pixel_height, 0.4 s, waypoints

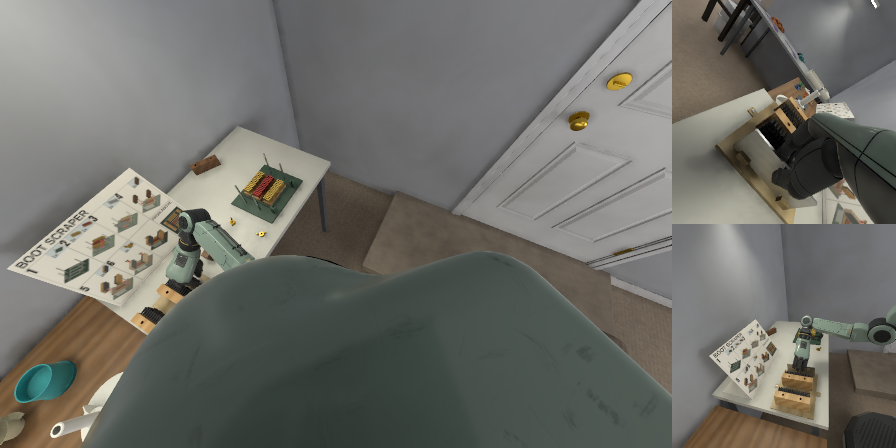R -521 827 210, -26 97 0, -34 -9 -93, 0, tips 22 46 148, 32 65 150, 5 63 148, -16 61 146. Base. Camera 890, 0 89 46, 100 0 0

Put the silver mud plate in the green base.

R188272108500501499500t501532485i494479490m501493497r501494497 B500500500
